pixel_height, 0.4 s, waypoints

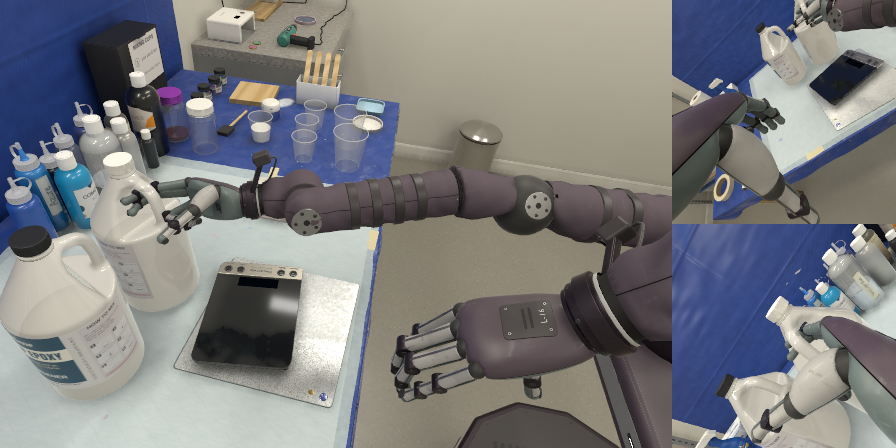R -255 453 482, -71 3 -70, -70 12 71, 104, tips 15 -17 140, 18 111 139, 6 93 140, -9 32 70, -22 31 63. L 176 406 218, 0 100 0, 98 0 -18, 114, tips 15 24 137, 21 -109 141, 4 -109 141, -13 -110 136, -28 -111 118. Camera 713, 5 67 74, 100 -8 0

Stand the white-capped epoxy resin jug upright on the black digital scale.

R143180321502501503487t500497500i506498501m500492500r500501501l500499500 L470376308500500500500
